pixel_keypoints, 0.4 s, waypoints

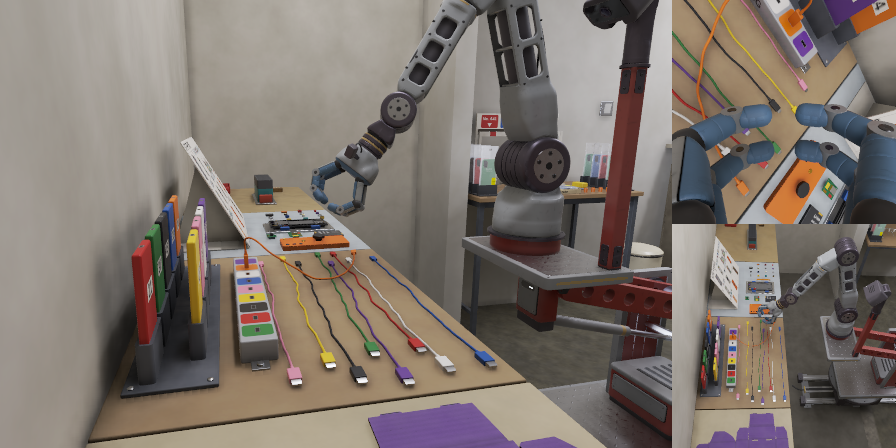R -23 -36 1015, -61 79 6, -75 -60 29, 18, tips 18 -17 131, 18 17 131, -18 17 131, -18 -17 131. Base. Camera 310, 0 -98 -21

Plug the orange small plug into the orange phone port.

R521411546514491548500486539t500500500i500500500m500501500r500501500 B499500500
